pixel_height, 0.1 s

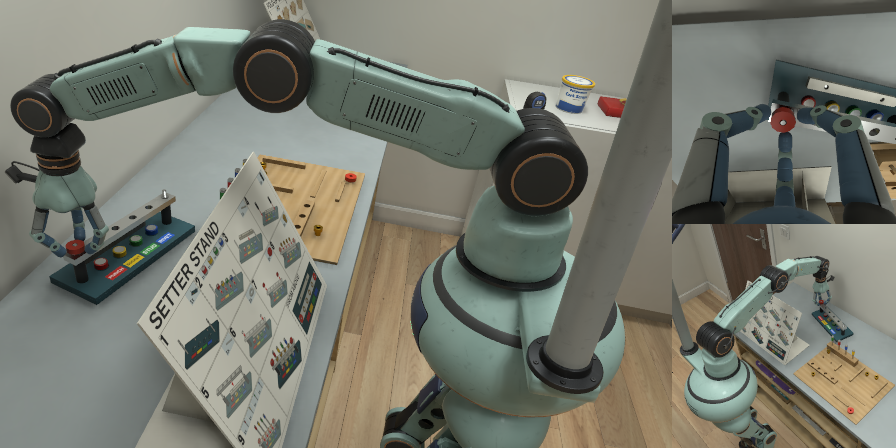R -387 590 754, -1 100 1, 69 0 72, 33, tips 0 -25 146, 18 15 146, -20 14 146. Base. Camera 688, 6 56 83, 99 -10 0

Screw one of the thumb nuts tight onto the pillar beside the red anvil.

R075242099501457499502t500500500i504498501m498499501 B500500500
